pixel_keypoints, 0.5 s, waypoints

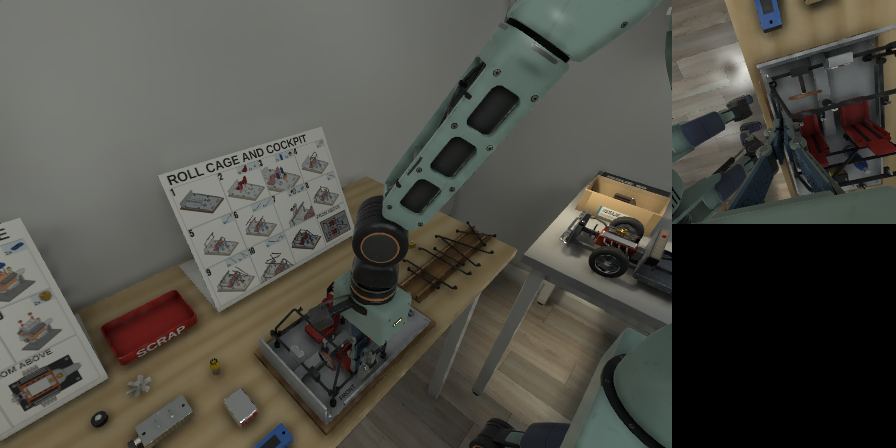R 43 234 590, -4 81 59, -70 -44 56, 3. Base. Camera 596, 4 -81 -59

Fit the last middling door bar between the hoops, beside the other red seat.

R531642508528715510520704505
